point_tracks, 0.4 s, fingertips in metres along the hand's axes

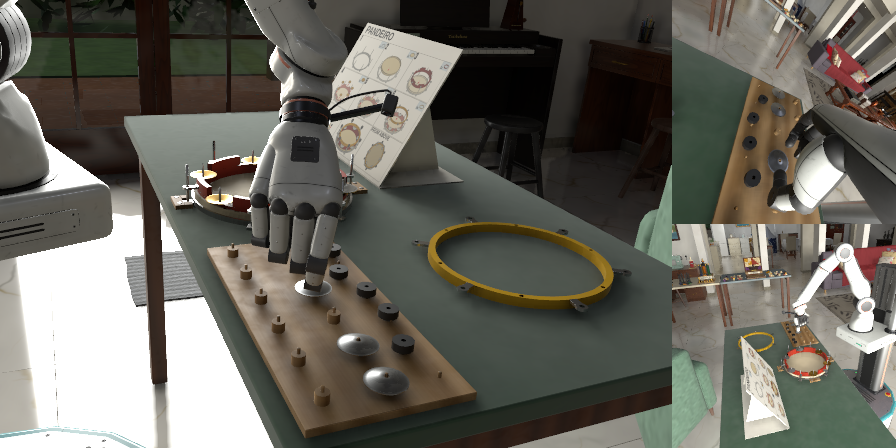R -30 68 859, -7 92 38, 2 38 -92, 28, tips 23 32 155, 23 101 156, 9 62 105, -14 57 93, -30 56 85. Base. Camera 426, 6 -92 -38
0: (317.0, 188.2, 0.813)
1: (312.2, 267.9, 0.881)
2: (311.5, 285.0, 0.837)
3 thumb: (0.023, 0.032, 0.155)
4 index: (0.023, 0.101, 0.156)
5 middle: (0.009, 0.062, 0.105)
6 ring: (-0.014, 0.057, 0.093)
7 little: (-0.030, 0.056, 0.085)
base: (0.000, 0.000, 0.000)

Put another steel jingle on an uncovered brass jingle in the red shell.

0: (316.9, 193.4, 0.816)
1: (312.1, 272.4, 0.884)
2: (311.5, 289.7, 0.840)
5 middle: (0.009, 0.061, 0.105)
7 little: (-0.030, 0.055, 0.084)
